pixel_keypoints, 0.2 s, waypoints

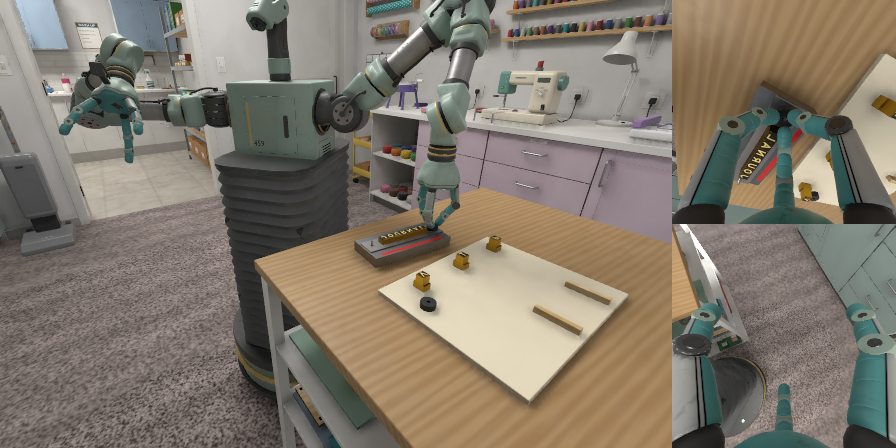R -502 -189 731, 9 95 -29, -92 19 34, 142, tips 0 -82 147, 71 41 147, -71 41 147. L 233 -9 784, 1 90 43, 100 1 -4, 14, tips 0 14 146, 12 -8 146, -14 -7 146. Base. Camera 1166, -1 -90 -43

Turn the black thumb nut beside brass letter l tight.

R283307499303357500253388500 L601422500599496494591493506t500491496i487508492m515507492 B500500500
